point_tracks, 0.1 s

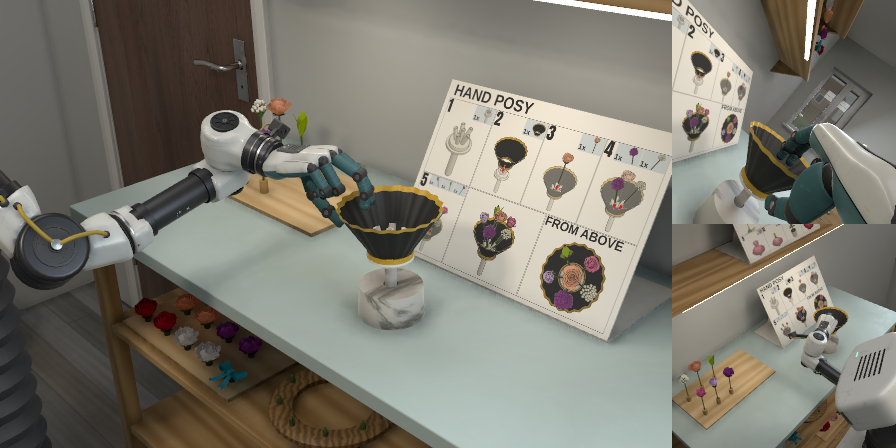R 22 -23 1279, 58 81 2, 66 -45 -60, 46, tips 15 16 124, 24 77 126, 6 77 126, -10 41 63, -22 40 58. Base. Camera 702, -5 -90 -44
0: (302.6, 140.6, 1.277)
1: (335.5, 217.6, 1.299)
2: (365.6, 196.7, 1.260)
3: (0.015, 0.016, 0.124)
4: (0.024, 0.077, 0.126)
5: (0.006, 0.077, 0.126)
6: (-0.010, 0.041, 0.063)
7: (-0.022, 0.040, 0.058)
base: (0.000, 0.000, 0.000)

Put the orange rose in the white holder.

0: (300.5, 137.6, 1.277)
1: (333.4, 214.8, 1.299)
2: (363.5, 193.8, 1.259)
4: (0.024, 0.078, 0.126)
6: (-0.010, 0.041, 0.065)
